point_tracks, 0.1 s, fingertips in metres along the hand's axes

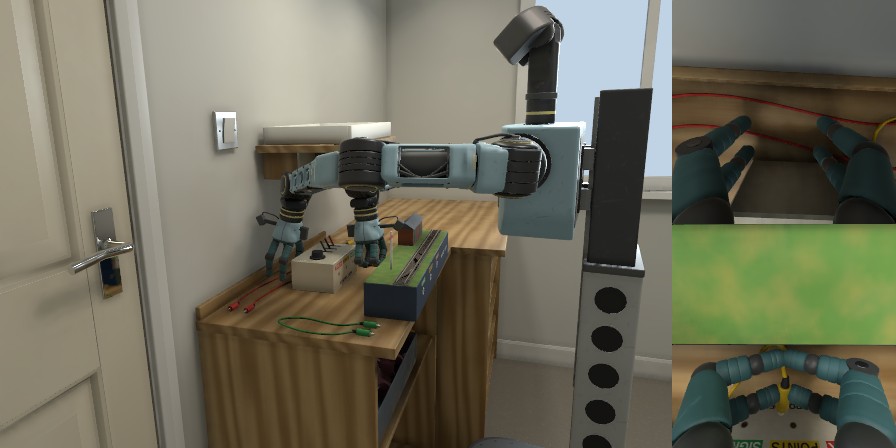R 96 117 1244, 15 97 18, -33 22 -92, 0, tips 19 -5 109, 19 5 109, -19 10 106, -19 -10 106. L -136 115 1267, -18 95 27, 31 -21 93, 67, tips 19 42 131, 19 -42 131, -19 -42 131, -19 42 131. Base. Camera 418, -3 -98 -21
0: (366.5, 223.2, 1.222)
1: (374.0, 268.2, 1.253)
2: (372.0, 270.7, 1.234)
3 thumb: (0.019, -0.005, 0.109)
4 index: (0.019, 0.005, 0.109)
5 middle: (-0.019, 0.010, 0.106)
6 ring: (-0.019, -0.010, 0.106)
10: (289.0, 223.5, 1.234)
11: (288.7, 262.7, 1.308)
12: (274.8, 272.7, 1.227)
13 thumb: (0.019, 0.042, 0.131)
14 index: (0.019, -0.042, 0.131)
15 middle: (-0.019, -0.042, 0.131)
16 ring: (-0.019, 0.042, 0.131)
base: (0.000, 0.000, 0.000)

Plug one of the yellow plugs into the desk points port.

0: (366.7, 225.6, 1.216)
1: (372.7, 270.9, 1.247)
2: (370.6, 273.3, 1.229)
3 thumb: (0.019, 0.012, 0.091)
4 index: (0.019, -0.018, 0.080)
5 middle: (-0.019, -0.011, 0.084)
6 ring: (-0.019, 0.010, 0.085)
10: (289.5, 223.5, 1.238)
11: (290.1, 262.5, 1.312)
12: (275.5, 272.6, 1.231)
